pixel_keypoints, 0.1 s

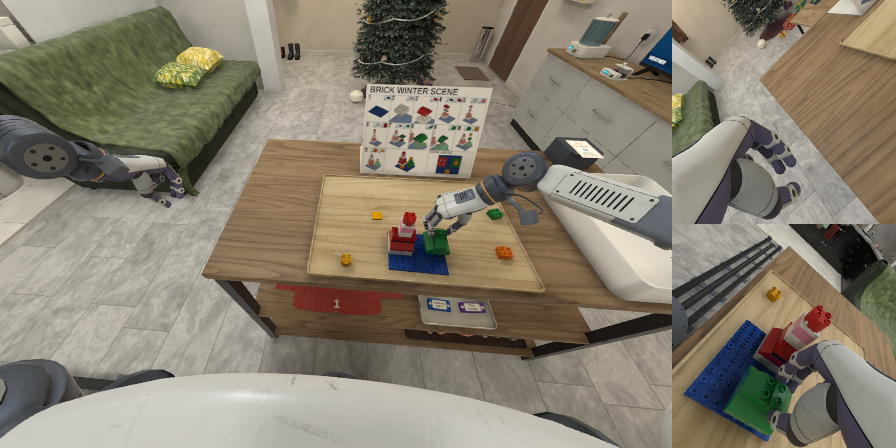R 284 20 608, 0 62 78, -99 -8 6, 25, tips 14 28 124, 24 68 125, 5 68 125, -10 43 56, -22 42 51. L -391 -62 530, 0 62 78, -26 76 -60, 16, tips 15 -31 124, 24 -62 126, 6 -62 125, -10 -40 66, -22 -39 60. Base. Head 5 51. Camera 1365, 0 -63 -78

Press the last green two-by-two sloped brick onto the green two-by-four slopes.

R620463509606509508595508506t506540481i497478492m500479491r500500500l500500500 L300394500331465504339454496t500500500m500499501r500500500l500499500 B500500500
